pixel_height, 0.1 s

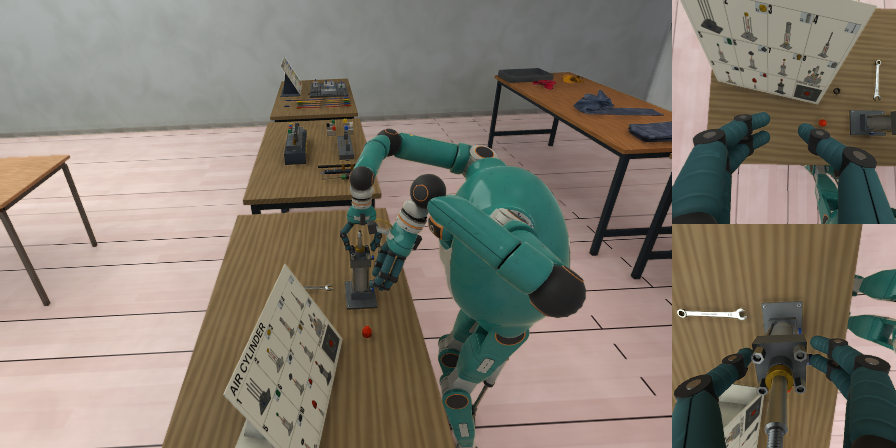R 54 755 1141, -1 100 0, 100 1 4, 62, tips 0 -43 146, 12 37 147, -12 37 146. L 75 604 779, -42 91 -2, -1 1 100, 30, tips 0 24 146, 12 -23 147, -12 -23 147. Base. Camera 940, -2 51 86, 100 3 0

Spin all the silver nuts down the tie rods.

R360241184501500499495t500505500i500500500m500500500 L377276336500500500499t500501500i500500500m500500500 B500500500
